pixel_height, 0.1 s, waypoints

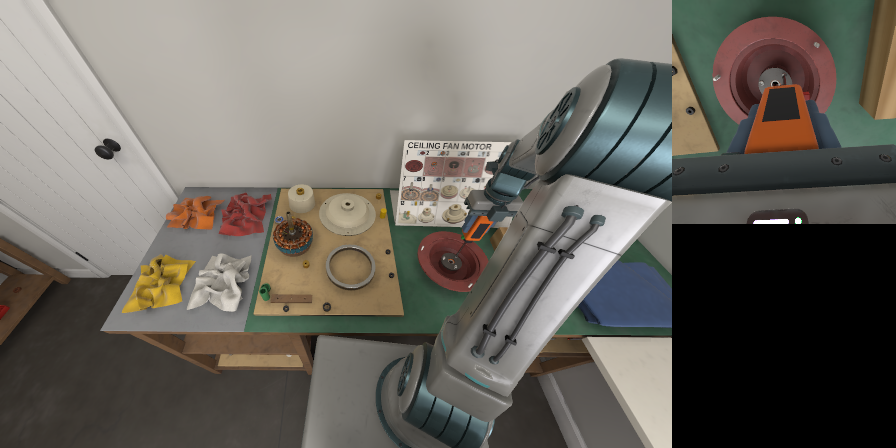R 387 533 431, 0 100 0, 100 0 -4, 42. Base. Camera 717, 0 77 64, 100 0 0

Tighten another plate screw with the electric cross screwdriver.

R474228180500500499490 B500500500
